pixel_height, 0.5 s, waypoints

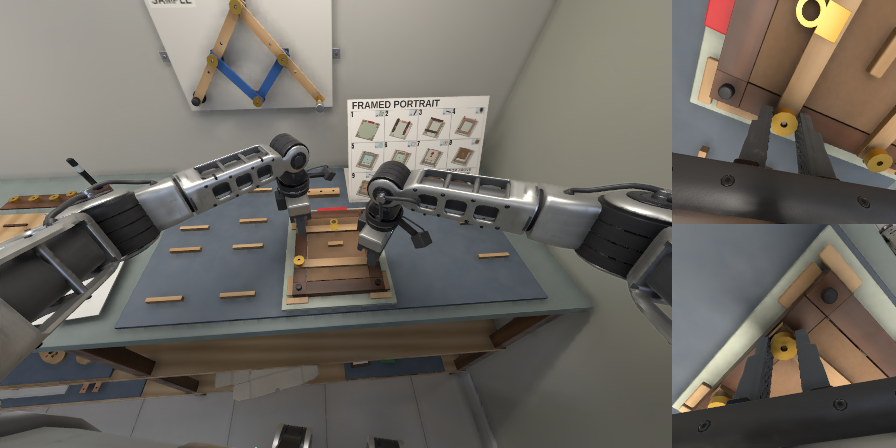R 89 465 320, 0 100 0, -51 0 -86, 23. L -91 465 414, 0 100 0, 27 0 -96, 23. Base. Head 6 48. Camera 526, 0 74 67, 100 0 0

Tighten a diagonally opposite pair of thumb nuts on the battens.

R374255062500637500477 L300224061500635500477 B500500500 E501500
